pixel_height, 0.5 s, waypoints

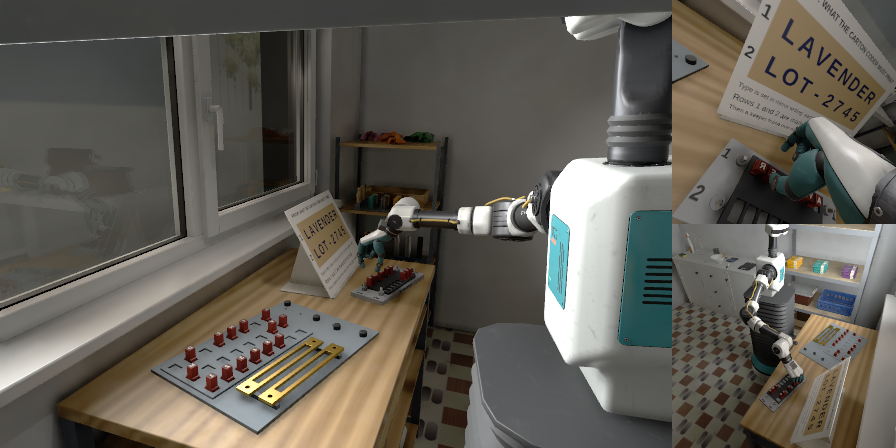R 118 463 1276, -1 100 1, -80 -1 59, 22, tips 15 21 124, 15 73 125, 7 43 74, -10 40 65, -21 39 59. Base. Camera 544, 0 25 97, 100 -2 0

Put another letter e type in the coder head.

R319282082499498499499t500500500i500499500m500500501r500500500l500500500 B500500500
